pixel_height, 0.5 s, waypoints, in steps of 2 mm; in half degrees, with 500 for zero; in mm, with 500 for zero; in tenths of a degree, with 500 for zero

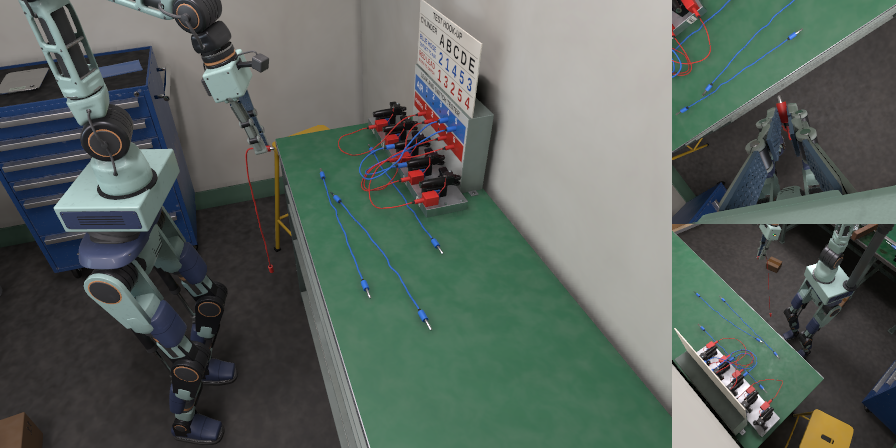R -192 536 924, 25 97 -2, -7 0 -100, 11. Base. Camera 1772, -4 64 77, 100 6 0

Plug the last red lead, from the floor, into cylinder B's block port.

R251089679500499500489
